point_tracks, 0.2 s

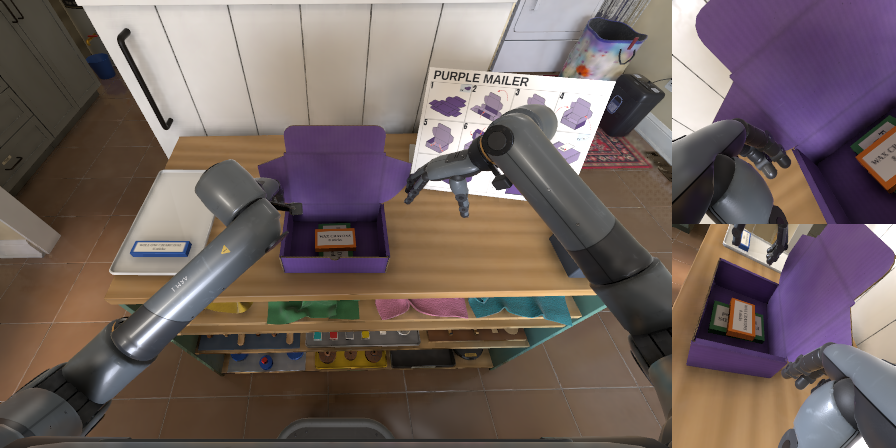R 217 -44 659, 8 66 74, -87 -32 38, 96, tips 17 -13 122, 29 106 123, 6 107 124, -18 107 121. L -132 -10 643, 0 61 79, 1 79 -61, 62, tips 17 -7 124, 27 -86 125, 6 -86 124, -16 -86 121. Base. Head 0 53. Camera 1465, 0 -61 -80
0: (446.2, 156.8, 0.569)
1: (463.0, 211.0, 0.637)
2: (409.7, 194.9, 0.681)
3: (0.017, -0.013, 0.122)
4: (0.029, 0.106, 0.123)
5: (0.006, 0.107, 0.124)
6: (-0.018, 0.107, 0.121)
10: (261.5, 176.6, 0.548)
11: (269.9, 234.1, 0.618)
12: (274.5, 203.4, 0.668)
13: (0.017, -0.007, 0.124)
14: (0.027, -0.086, 0.125)
15: (0.006, -0.086, 0.124)
16: (-0.016, -0.086, 0.121)
base: (0.000, 0.000, 0.000)
head: (0.000, 0.919)

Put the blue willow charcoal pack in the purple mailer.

0: (446.1, 156.8, 0.569)
1: (463.0, 211.0, 0.636)
2: (409.6, 194.9, 0.680)
4: (0.029, 0.106, 0.124)
10: (236.2, 178.3, 0.549)
11: (247.2, 235.7, 0.619)
12: (253.6, 204.7, 0.669)
14: (0.027, -0.087, 0.125)
16: (-0.017, -0.086, 0.121)
